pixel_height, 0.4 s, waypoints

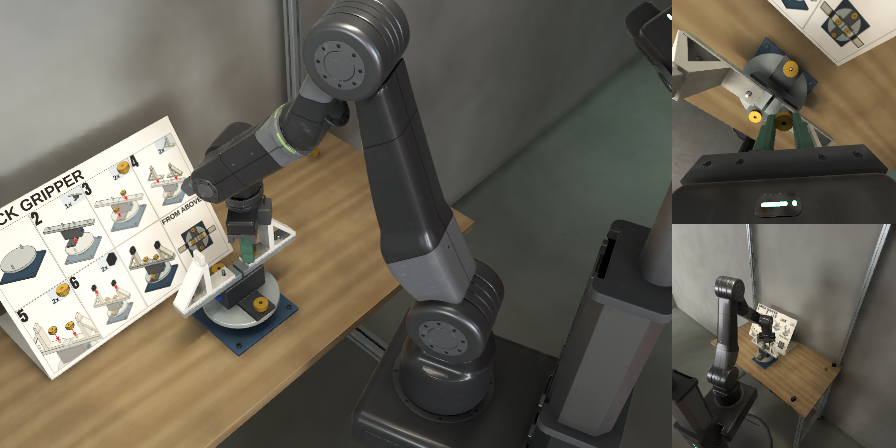R -150 985 915, 0 100 0, 2 0 100, 23. Base. Camera 1131, 0 71 70, 100 0 0

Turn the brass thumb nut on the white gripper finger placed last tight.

R248248148501522500515 B500500500
